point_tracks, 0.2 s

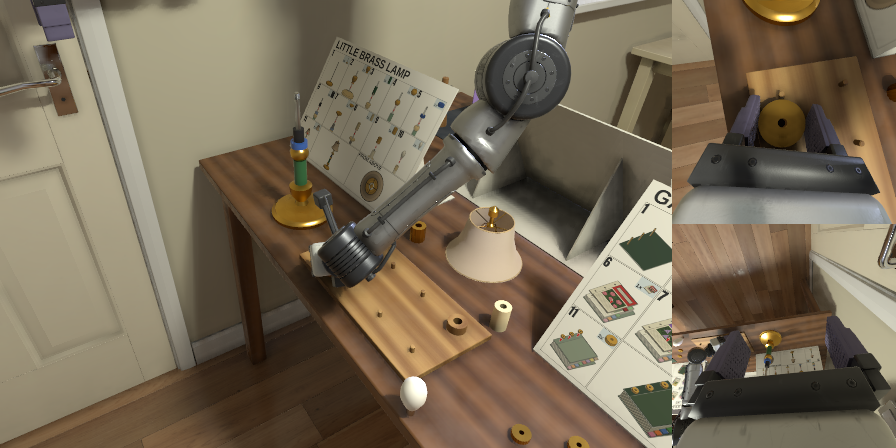R -447 -318 781, 0 81 59, -53 -50 68, 94. L -5 63 889, -15 11 98, 98 -12 16, 55. Base. Camera 615, 0 -81 -59
0: (24.8, -64.5, 0.710)
1: (58.3, 31.2, 0.742)
2: (48.2, 14.9, 0.820)
10: (343.4, 255.1, 0.771)
11: (352.7, 255.3, 0.895)
12: (311.7, 260.6, 0.883)
base: (0.000, 0.000, 0.000)

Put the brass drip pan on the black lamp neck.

0: (24.8, -64.5, 0.710)
1: (58.2, 31.1, 0.742)
2: (48.2, 14.9, 0.820)
10: (343.4, 251.5, 0.767)
11: (351.3, 252.5, 0.891)
12: (313.1, 257.4, 0.879)
